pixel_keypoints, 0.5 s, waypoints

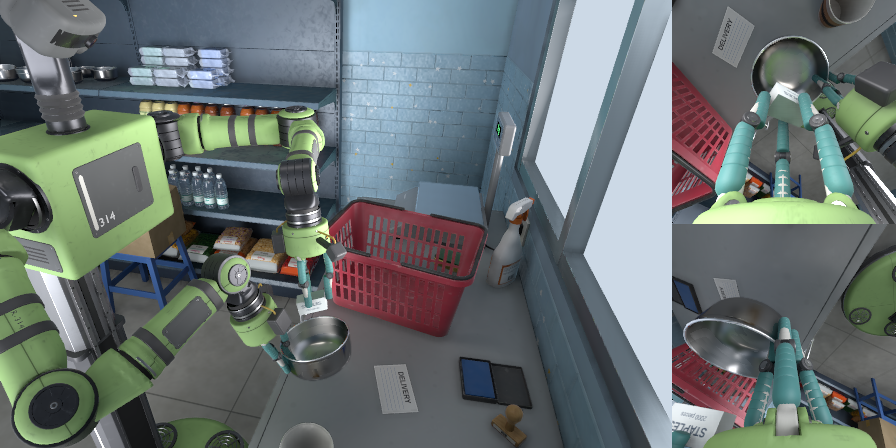R -96 267 789, 39 81 45, -76 55 -34, 10. L -40 135 788, 11 95 30, -44 31 -84, 38. Camera 770, 0 -87 -49

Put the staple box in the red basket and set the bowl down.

R420639500454699498445709503 L511432653523514662523499652
